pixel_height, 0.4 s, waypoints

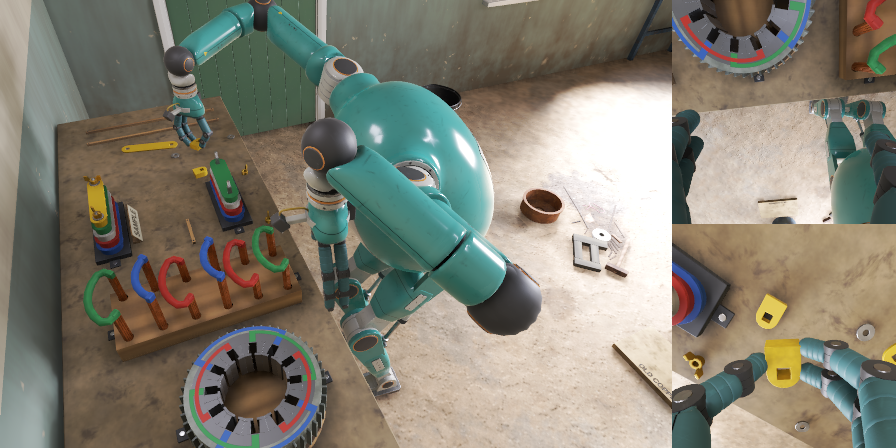R -372 750 1088, 0 100 -1, -89 0 45, 23, tips 0 -21 145, 12 19 146, -12 19 147. L 2 575 491, 0 100 0, -25 0 97, 126, tips 0 75 145, 12 -74 147, -12 -74 147. Base. Camera 846, 2 70 71, 100 -3 0

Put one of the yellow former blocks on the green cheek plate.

R205138140501423500485t500515494i500489496m500486496 L325264271
